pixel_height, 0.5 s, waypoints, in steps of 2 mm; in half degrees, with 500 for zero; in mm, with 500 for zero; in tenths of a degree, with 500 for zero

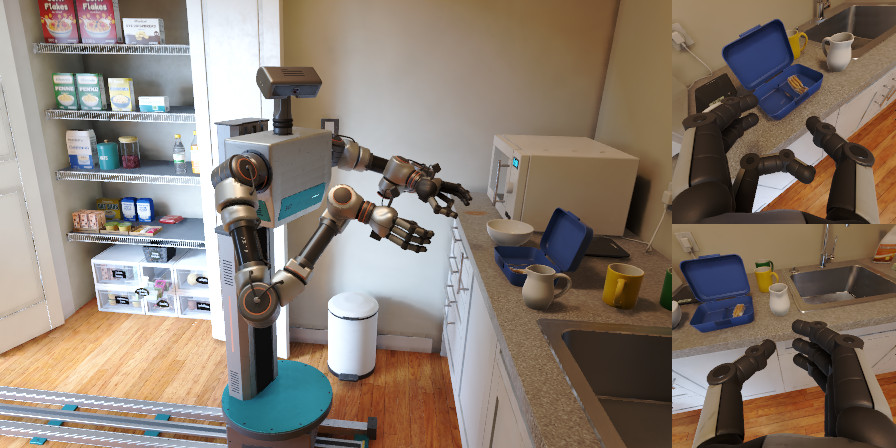R 233 424 1143, 91 33 -24, -25 0 -97, 19, tips 0 -19 145, 23 18 146, 0 17 146, -23 18 147. L 383 423 1405, 76 40 -51, -64 31 -71, 55, tips 0 35 145, 23 -38 146, 0 -37 146, -23 22 98. Base. Camera 1493, 0 32 95, 100 -1 0

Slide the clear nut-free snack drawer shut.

R423236535500498500501t500500500i500500500m500500500r500500499 L457207535500500500499t500500500i500500500m500500500r500500500 B412464518
